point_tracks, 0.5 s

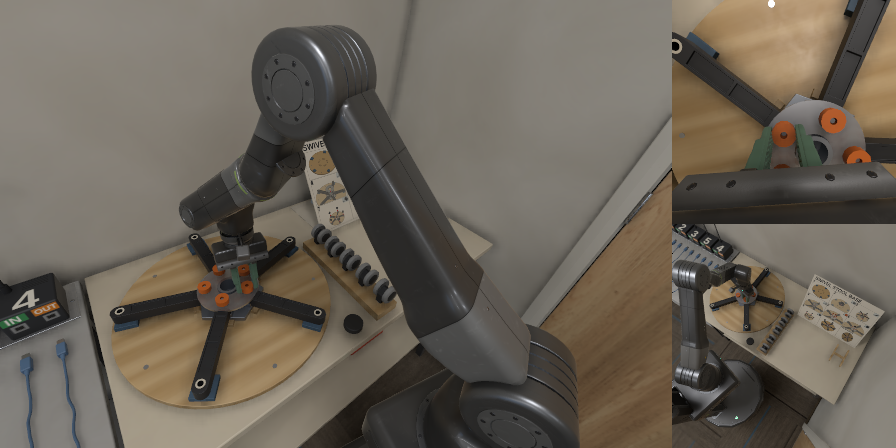R -213 144 728, 0 88 48, -88 23 -42, 27. Base. Camera 641, 9 -79 -61
0: (237.8, 240.7, 0.670)
1: (255.4, 280.6, 0.737)
2: (235.6, 286.7, 0.718)
base: (0.000, 0.000, 0.000)

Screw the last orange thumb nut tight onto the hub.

0: (249.5, 242.4, 0.671)
1: (251.4, 287.8, 0.720)
2: (241.8, 280.2, 0.736)
